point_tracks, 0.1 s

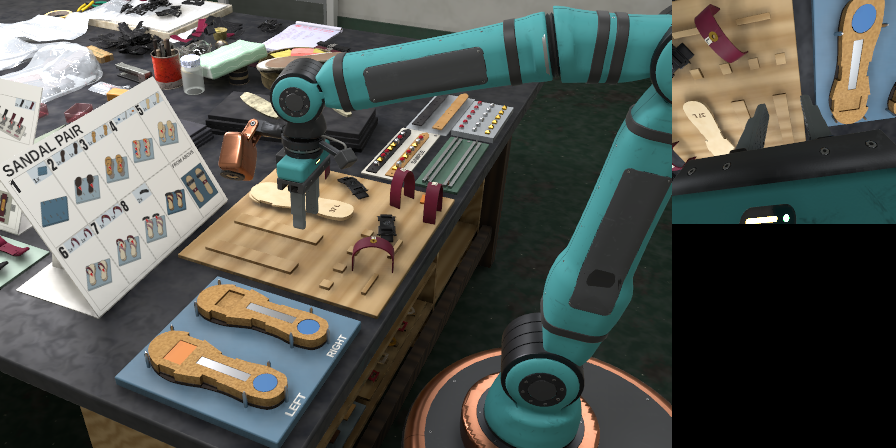R -51 -17 1204, 0 84 55, -38 51 -77, 42. Camera 805, -1 -83 -55
0: (302.9, 150.2, 1.138)
1: (312.3, 204.1, 1.228)
2: (297.3, 222.0, 1.180)

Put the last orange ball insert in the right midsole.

0: (331.7, 134.9, 1.180)
1: (338.7, 187.6, 1.271)
2: (325.7, 204.7, 1.223)
